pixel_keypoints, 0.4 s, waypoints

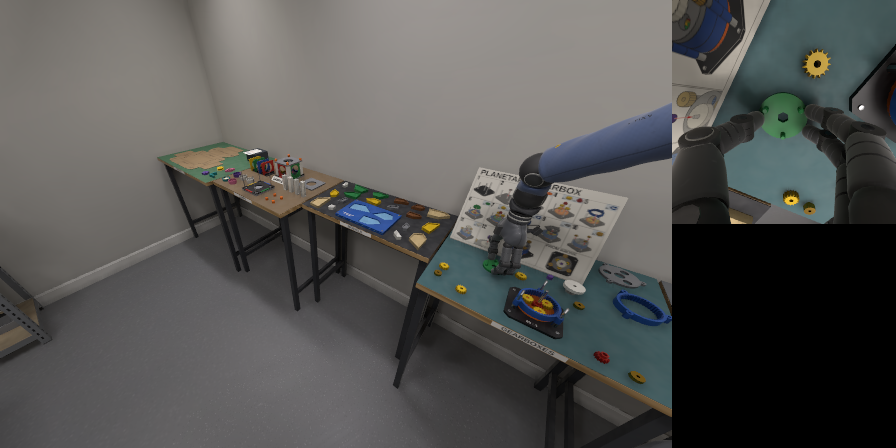R 565 136 844, 0 83 56, -16 55 -82, 52, tips 0 -38 176, 15 36 178, -15 37 178. Base. Camera 614, -1 -83 -56

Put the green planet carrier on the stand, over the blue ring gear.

R672515500655548495661565505t500503500i500496500m500496500 B500500500
